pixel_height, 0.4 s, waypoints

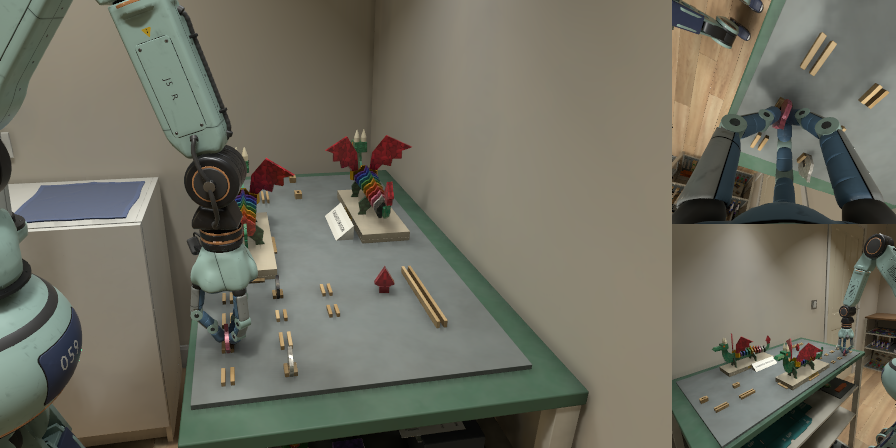R -160 474 689, 0 100 0, 98 0 19, 5, tips 0 -13 147, 6 5 147, -8 6 146. Base. Camera 514, 0 39 92, 100 -1 0

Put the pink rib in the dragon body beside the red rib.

R228330042500500500495t500514493i487490490m513491492 B500500500
